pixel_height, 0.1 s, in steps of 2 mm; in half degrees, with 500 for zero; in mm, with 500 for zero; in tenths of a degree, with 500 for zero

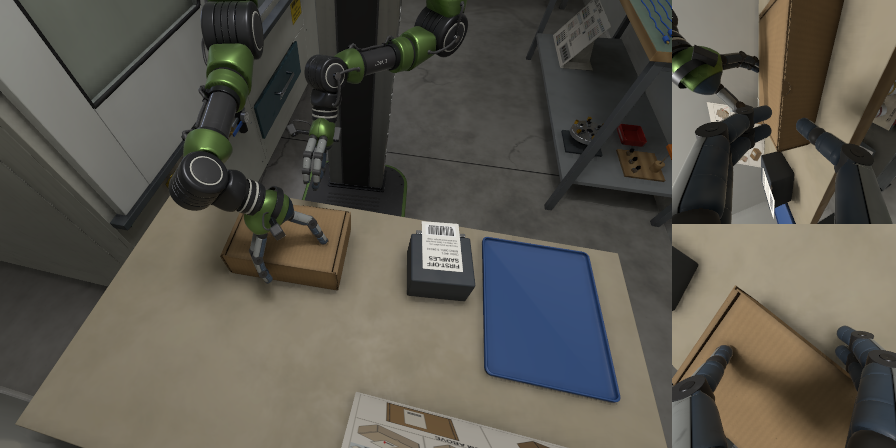R -110 587 339, 29 92 -27, -84 11 -53, 115, tips 0 -67 146, 12 65 147, -12 65 147. L -75 573 527, -18 41 -89, 8 91 40, 27, tips 0 22 145, 12 -22 147, -12 -21 147. Base. Camera 1472, -4 82 58, 100 4 0

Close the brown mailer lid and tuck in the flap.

R293255442499499501496t500504501i500500500m500500500 L313180450500500500499t500500500i500500500m500500500 B500500500
